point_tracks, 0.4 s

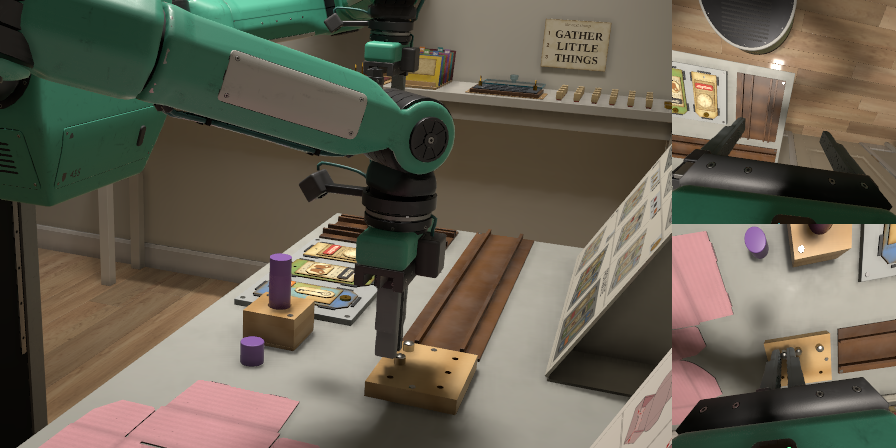R 52 115 837, -5 96 28, 33 -25 91, 9. L 78 -167 1349, -4 96 29, 34 -26 90, 110. Base. Camera 393, 5 -96 -29
0: (396.6, 222.9, 0.803)
1: (384.0, 345.7, 0.824)
2: (392.2, 334.5, 0.850)
10: (389.1, 40.3, 1.315)
11: (395.8, 111.7, 1.408)
12: (372.0, 123.8, 1.291)
base: (0.000, 0.000, 0.000)

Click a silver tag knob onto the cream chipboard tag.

0: (374.2, 195.3, 0.885)
1: (364.4, 306.1, 0.910)
2: (369.9, 299.8, 0.928)
10: (389.1, 40.4, 1.315)
11: (395.8, 111.7, 1.409)
12: (372.0, 123.9, 1.291)
